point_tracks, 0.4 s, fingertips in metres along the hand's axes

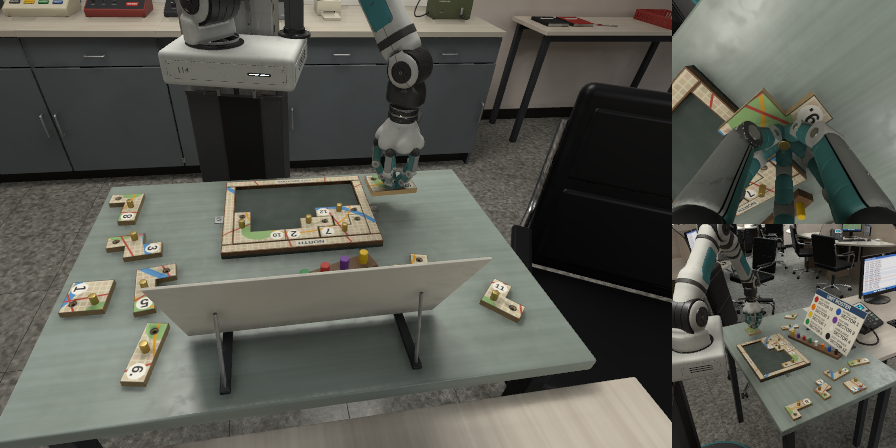R 132 -101 928, -4 79 62, 11 62 -78, 7, tips 0 -10 147, 10 -3 146, 7 9 147, -7 10 147, -11 -3 147. Base. Camera 568, 4 -79 -62
0: (399.7, 130.4, 0.854)
1: (391.3, 175.8, 0.939)
2: (393.9, 182.1, 0.918)
3 thumb: (0.000, -0.010, 0.147)
4 index: (0.010, -0.003, 0.146)
5 middle: (0.007, 0.009, 0.147)
6 ring: (-0.007, 0.010, 0.147)
7 little: (-0.011, -0.003, 0.147)
base: (0.000, 0.000, 0.000)

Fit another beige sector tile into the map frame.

0: (385.2, 127.4, 0.862)
1: (375.7, 173.4, 0.944)
2: (382.1, 178.0, 0.929)
3 thumb: (0.000, 0.006, 0.137)
4 index: (-0.010, 0.003, 0.133)
5 middle: (-0.008, -0.009, 0.132)
6 ring: (0.007, -0.009, 0.132)
7 little: (0.010, 0.003, 0.132)
